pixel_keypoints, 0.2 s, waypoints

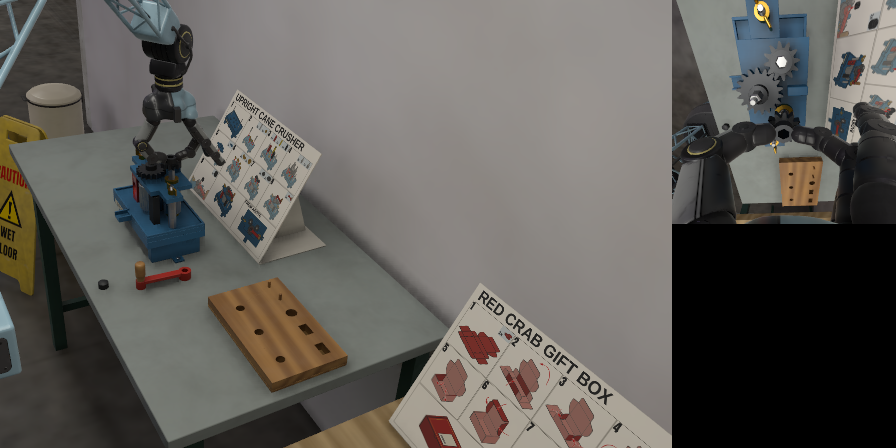R -377 -146 1624, -9 85 52, 88 -17 44, 18, tips 0 -22 157, 30 98 175, 0 19 159, -30 107 171. Base. Camera 973, 10 -85 -52

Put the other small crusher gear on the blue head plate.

R334335502330408504341406500t500506497i500500500m500488494r500501500 B500500500
